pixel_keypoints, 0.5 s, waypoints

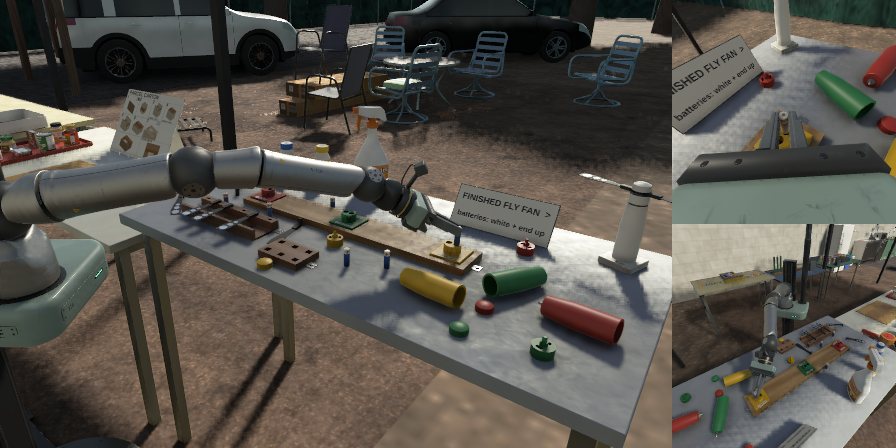R 266 10 1146, 88 43 19, 0 41 -91, 12. Base. Camera 566, 0 -91 -41

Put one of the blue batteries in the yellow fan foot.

R570475501615506500617513505 B500500500
